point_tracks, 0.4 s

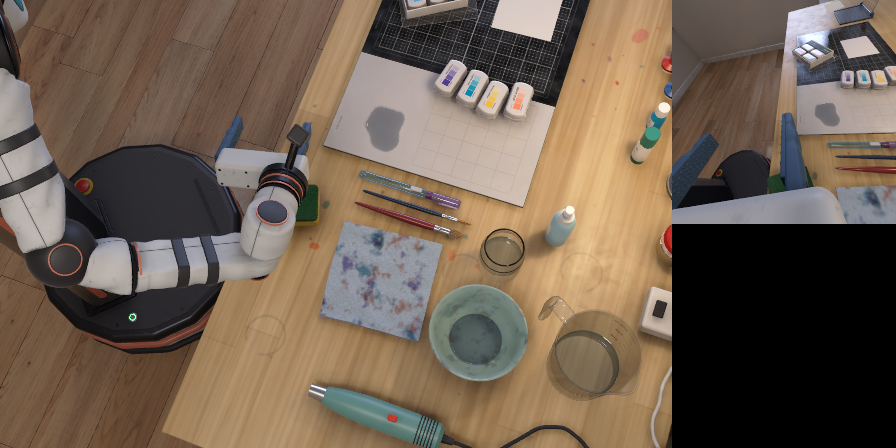R -51 -138 1278, 20 -69 70, 98 11 -17, 96. Camera 1351, -8 -33 -94
0: (282.3, 183.6, 1.195)
1: (264.2, 128.1, 1.288)
2: (338.9, 134.9, 1.269)

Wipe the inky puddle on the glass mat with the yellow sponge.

0: (275.9, 188.0, 1.199)
1: (263.6, 131.3, 1.293)
2: (337.0, 144.2, 1.273)
